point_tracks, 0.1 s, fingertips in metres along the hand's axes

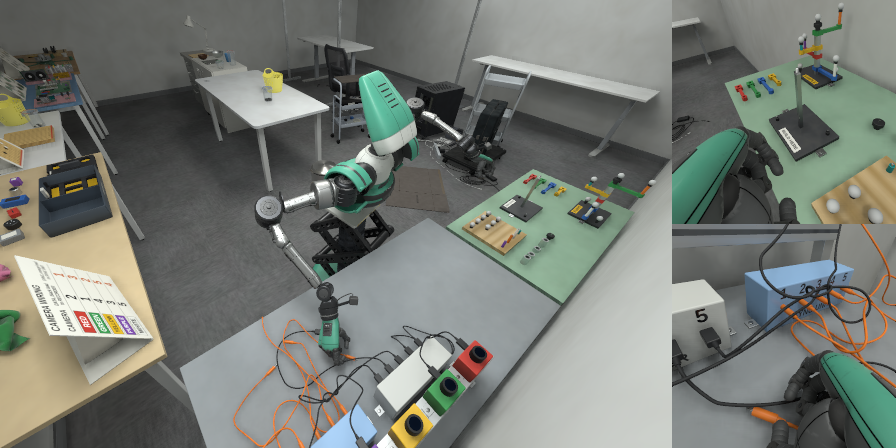R 33 431 930, 45 75 48, -32 64 -70, 11, tips 18 28 106, 18 66 108, 6 44 74, -10 40 66, -21 39 60. L 752 -229 1399, 21 94 28, -88 30 -36, 14, tips 17 -27 107, 17 -68 108, 6 -43 74, -10 -40 66, -21 -39 59. Base. Camera 1748, 2 -74 -68
0: (328.1, 332.5, 0.873)
1: (346.2, 348.3, 0.941)
2: (343.4, 357.4, 0.919)
3 thumb: (0.018, 0.028, 0.106)
4 index: (0.018, 0.066, 0.108)
5 middle: (0.006, 0.044, 0.074)
6 ring: (-0.010, 0.040, 0.066)
7 little: (-0.021, 0.039, 0.060)
10: (484.0, 153.0, 1.365)
11: (483.1, 178.0, 1.393)
12: (487.8, 176.3, 1.405)
13 thumb: (0.017, -0.027, 0.107)
14 index: (0.017, -0.068, 0.108)
15 middle: (0.006, -0.043, 0.074)
16 ring: (-0.010, -0.040, 0.066)
17 little: (-0.021, -0.039, 0.059)
base: (0.000, 0.000, 0.000)

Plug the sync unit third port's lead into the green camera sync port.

0: (327.0, 332.9, 0.877)
1: (345.3, 348.7, 0.946)
2: (342.5, 357.8, 0.923)
5 middle: (0.006, 0.044, 0.075)
10: (484.0, 152.9, 1.365)
11: (483.1, 177.9, 1.393)
12: (487.7, 176.3, 1.405)
